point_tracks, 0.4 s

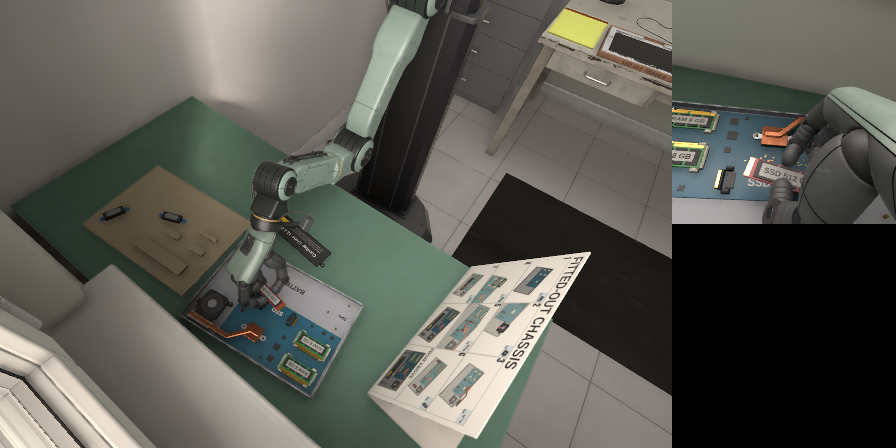R -146 162 839, 24 75 61, -74 55 -39, 8, tips 23 37 129, 24 73 131, 8 54 76, -14 51 68. Base. Camera 836, 7 -56 -82
0: (248.6, 258.2, 0.766)
1: (274.1, 292.0, 0.845)
2: (264.0, 299.8, 0.834)
3: (0.023, 0.037, 0.129)
4: (0.024, 0.073, 0.131)
5: (0.008, 0.054, 0.076)
6: (-0.014, 0.051, 0.068)
base: (0.000, 0.000, 0.000)

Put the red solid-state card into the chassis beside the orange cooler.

0: (251.8, 277.3, 0.767)
1: (279.2, 305.1, 0.851)
2: (273.7, 312.3, 0.842)
3: (0.023, 0.043, 0.126)
4: (0.025, 0.068, 0.128)
